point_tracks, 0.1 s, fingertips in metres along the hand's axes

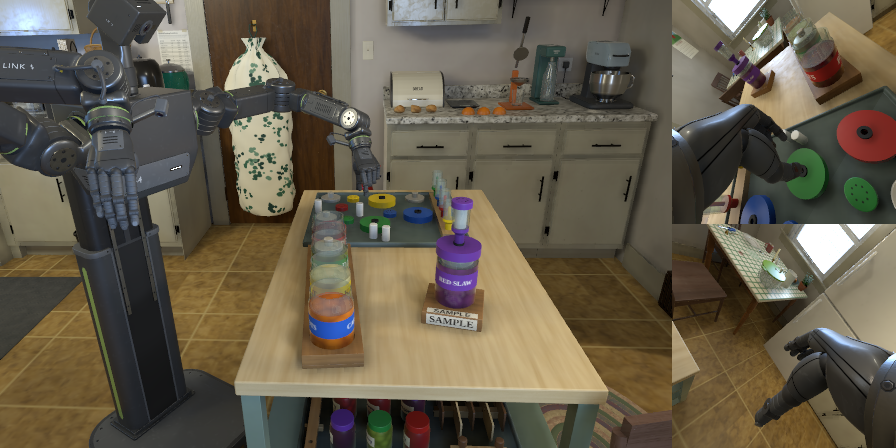R -306 -24 739, 3 92 40, 32 37 -87, 81, tips 13 -10 103, 18 89 104, 3 90 105, -11 90 102, -24 88 86. L 76 -97 1400, 3 92 39, -29 -37 88, 22, tips 12 -15 104, 12 -64 106, 5 -37 62, -8 -34 55, -18 -33 50. Base. Camera 1447, -2 -92 -39
0: (114.8, 127.6, 0.691)
1: (132.6, 196.4, 0.783)
2: (129.6, 219.2, 0.695)
3 thumb: (0.013, -0.010, 0.103)
4 index: (0.018, 0.089, 0.104)
5 middle: (0.003, 0.090, 0.105)
6 ring: (-0.011, 0.090, 0.102)
7 little: (-0.024, 0.088, 0.086)
10: (361.4, 147.6, 1.352)
11: (359.1, 186.6, 1.418)
12: (364.1, 191.2, 1.381)
13 thumb: (0.012, -0.015, 0.104)
14 index: (0.012, -0.064, 0.106)
15 middle: (0.005, -0.037, 0.062)
16 ring: (-0.008, -0.034, 0.055)
17 little: (-0.018, -0.033, 0.050)
base: (0.000, 0.000, 0.000)

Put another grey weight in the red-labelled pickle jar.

0: (114.7, 127.6, 0.691)
1: (132.5, 196.4, 0.783)
2: (129.5, 219.2, 0.695)
10: (353.7, 145.5, 1.425)
11: (351.7, 182.8, 1.490)
12: (356.5, 187.0, 1.453)
13 thumb: (0.013, -0.015, 0.104)
14 index: (0.012, -0.064, 0.105)
15 middle: (0.005, -0.037, 0.061)
17 little: (-0.017, -0.033, 0.049)
